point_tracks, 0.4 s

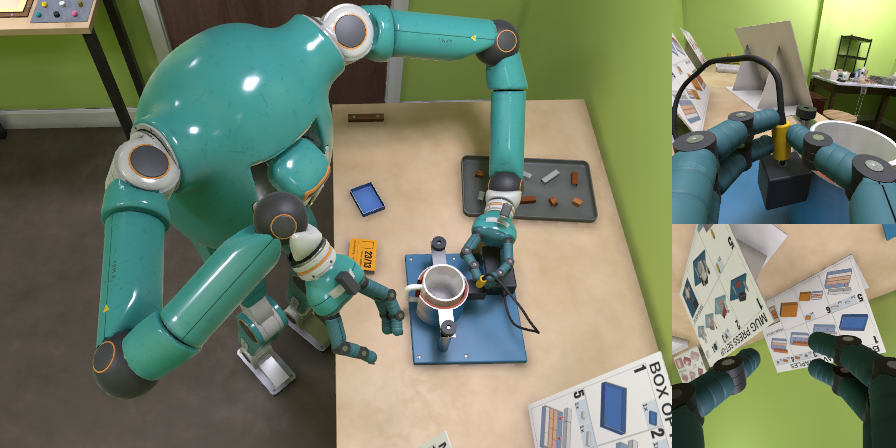R 62 166 949, 57 74 36, 59 -67 44, 36, tips 0 -27 146, 12 26 147, -12 26 147. L 285 101 1287, -33 77 -55, -94 -31 14, 6, tips 0 10 144, 12 -12 146, -12 -14 147. Base. Camera 1262, -2 -55 -84
0: (330.0, 279.7, 0.906)
1: (366.9, 353.9, 0.936)
2: (389.0, 324.5, 0.961)
3: (0.000, -0.027, 0.146)
4: (0.012, 0.026, 0.147)
5: (-0.012, 0.026, 0.147)
10: (494.1, 227.1, 1.352)
11: (475.3, 272.7, 1.289)
12: (488.0, 276.9, 1.285)
13: (0.000, 0.010, 0.144)
14: (0.012, -0.012, 0.146)
15: (-0.012, -0.014, 0.147)
base: (0.000, 0.000, 0.000)

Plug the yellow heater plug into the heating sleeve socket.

0: (329.7, 279.4, 0.906)
1: (366.7, 353.6, 0.936)
2: (388.7, 324.3, 0.961)
3: (0.000, -0.027, 0.145)
4: (0.012, 0.027, 0.147)
10: (494.3, 225.3, 1.348)
11: (476.7, 271.4, 1.283)
12: (486.7, 274.7, 1.281)
13: (0.000, -0.009, 0.134)
14: (0.012, 0.006, 0.138)
15: (-0.012, 0.005, 0.138)
